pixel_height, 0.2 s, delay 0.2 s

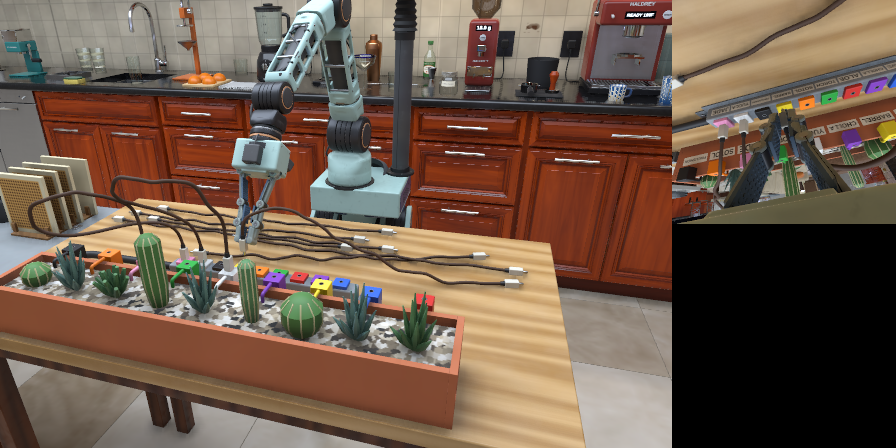R -181 414 860, -18 81 -56, 96 1 -29, 12. Base. Camera 508, -1 42 91, 100 2 0

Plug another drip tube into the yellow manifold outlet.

R241240088499500500488 B500500500
